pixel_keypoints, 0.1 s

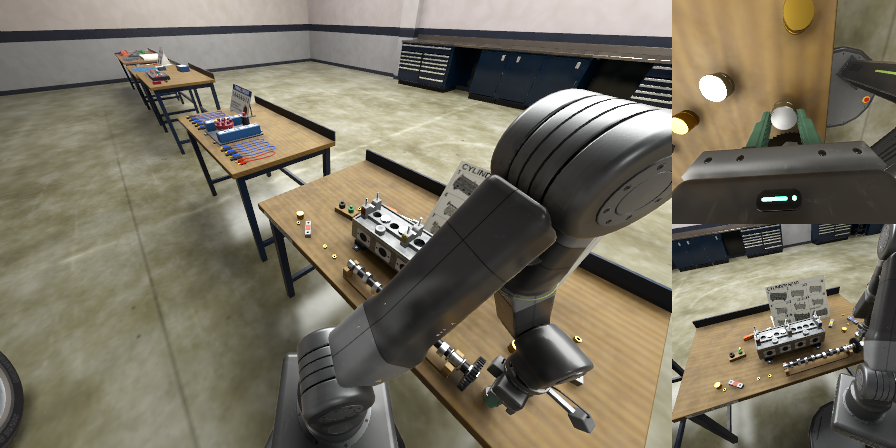R 364 390 551, 0 75 66, -78 41 -47, 37. Base. Camera 703, 0 -75 -66

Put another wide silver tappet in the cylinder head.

R694710443669729448660753454
